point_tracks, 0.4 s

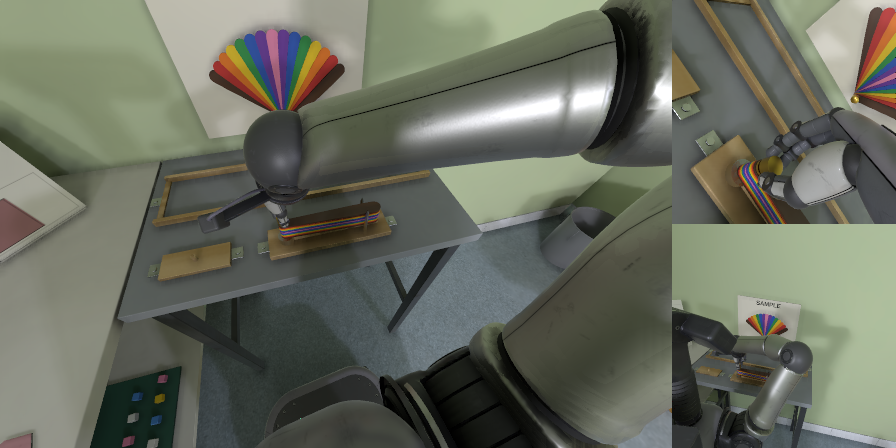R -91 -12 402, 3 64 77, -41 -69 59, 12, tips 12 27 104, 20 51 105, 6 51 105, -8 36 47. Base. Camera 390, 0 -61 -79
0: (261.8, 153.9, 0.310)
1: (283.4, 222.3, 0.392)
2: (278.1, 209.6, 0.411)
3: (0.012, 0.027, 0.104)
4: (0.020, 0.051, 0.105)
5: (0.006, 0.051, 0.105)
6: (-0.008, 0.036, 0.047)
base: (0.000, 0.000, 0.000)

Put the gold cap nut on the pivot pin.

0: (262.4, 154.9, 0.309)
1: (275.6, 219.7, 0.397)
2: (283.6, 212.1, 0.407)
3: (0.014, 0.034, 0.102)
4: (0.020, 0.047, 0.104)
5: (0.005, 0.048, 0.104)
6: (-0.008, 0.036, 0.046)
